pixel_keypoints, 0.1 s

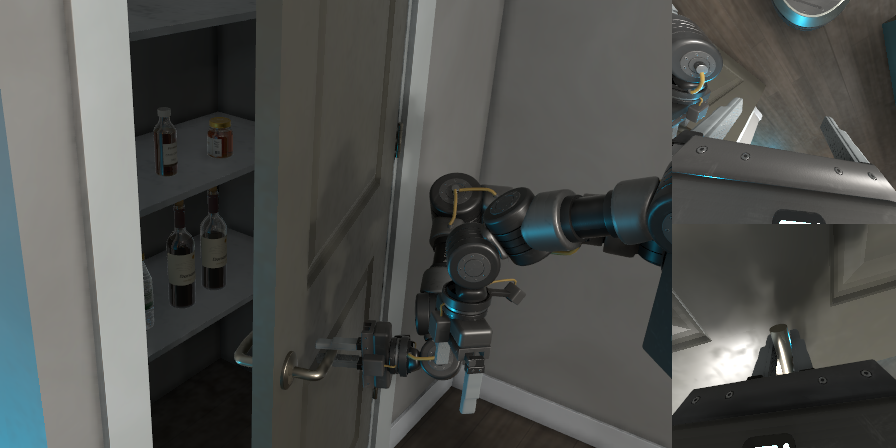R -22 226 1370, -98 -3 19, 4 93 38, 19. L 176 231 1148, -5 90 42, 18 42 -89, 110. Camera 1685, 5 -91 -42

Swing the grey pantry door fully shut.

R567697501500686500500701496 L626627500
